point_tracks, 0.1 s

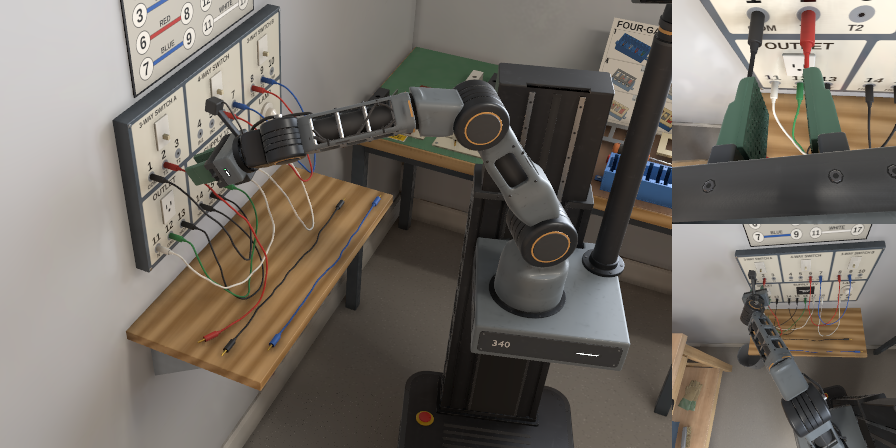R -248 -101 1524, -84 22 50, 27 -63 73, 29. Base. Camera 1213, 3 -79 -62
0: (251.0, 150.5, 1.464)
1: (194.1, 175.7, 1.506)
2: (204.4, 160.2, 1.541)
base: (0.000, 0.000, 0.000)

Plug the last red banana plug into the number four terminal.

0: (263.6, 162.8, 1.465)
1: (203.9, 194.3, 1.490)
2: (212.5, 170.8, 1.538)
